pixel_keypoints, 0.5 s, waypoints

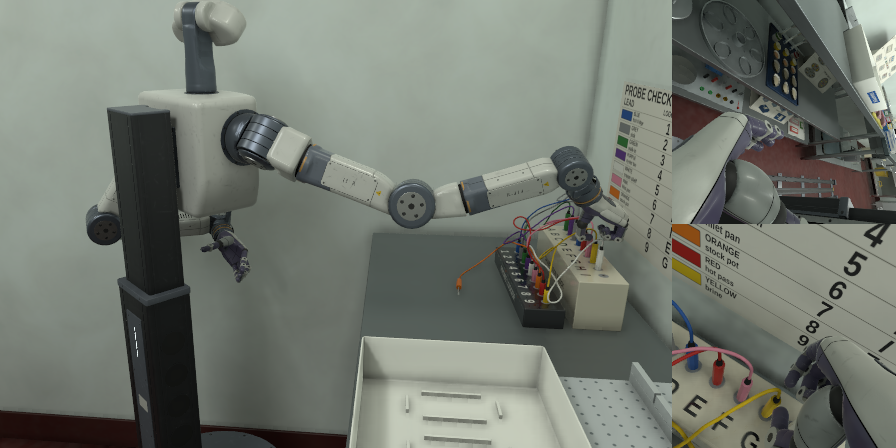R 574 40 1275, 2 83 56, 100 -3 1, 12, tips 17 28 106, 17 66 108, 7 44 74, -10 42 69, -21 39 60. L -302 97 1556, -24 33 -91, -87 -50 5, 96, tips 15 12 123, 21 -106 124, 4 -106 125, -13 -107 122, -28 -104 102. Base. Camera 591, 1 -95 -31

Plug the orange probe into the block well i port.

R736420498717494494734493494t500500500i500501500m500500500r500499498l500500500 L405528500 B500500500
